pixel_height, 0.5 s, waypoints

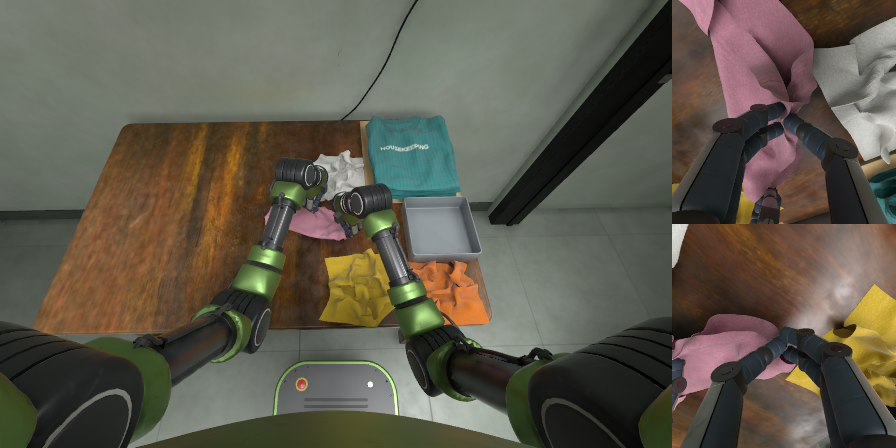R 36 796 438, 5 100 2, 74 -2 -67, 0, tips 0 -7 146, 12 4 147, -12 5 148. L -67 794 522, -5 100 1, 57 2 82, 0, tips 0 8 147, 12 -7 148, -12 -6 147. Base. Head 0 60. Camera 859, 0 87 50, 100 0 0

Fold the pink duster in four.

R352222085503491498500t500513494i500490496m500489495 L308202087502508502500t500486494i500512494m500510496 B500500500 E501500
